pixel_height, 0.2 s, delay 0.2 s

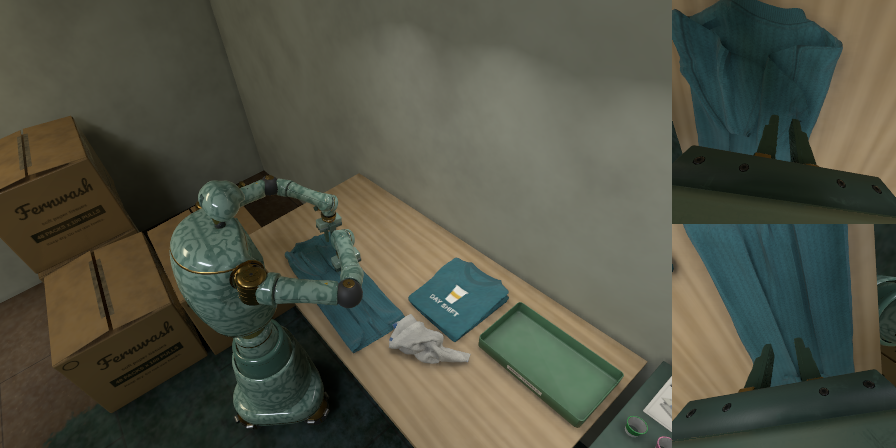R -134 1288 1097, -1 100 0, -89 -1 -46, 30. L -223 1324 1363, -11 99 -5, 88 12 46, 16. Base. Camera 1428, -10 67 74, 99 14 0

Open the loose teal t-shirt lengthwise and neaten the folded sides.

R348274140500500500500 L319242117505500490500 B500500500
